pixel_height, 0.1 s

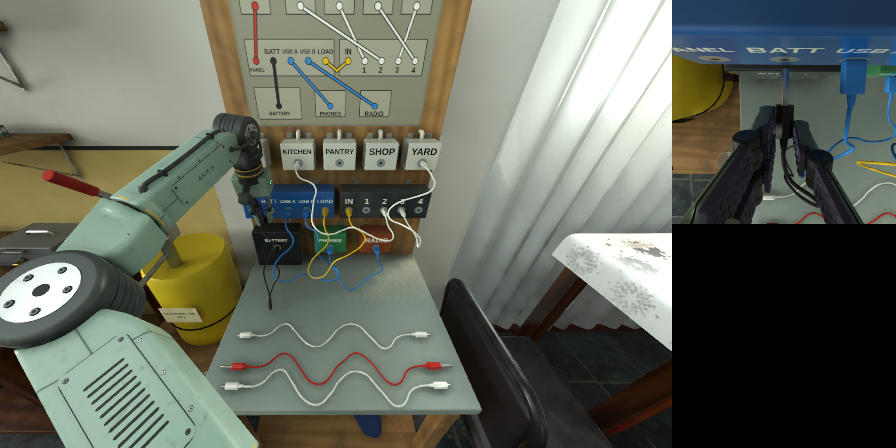R -205 329 553, 0 97 24, 100 0 1, 15. Base. Head 0 33. Camera 578, 0 54 84, 100 0 0

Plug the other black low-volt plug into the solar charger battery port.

R264215248500500500485 E500500
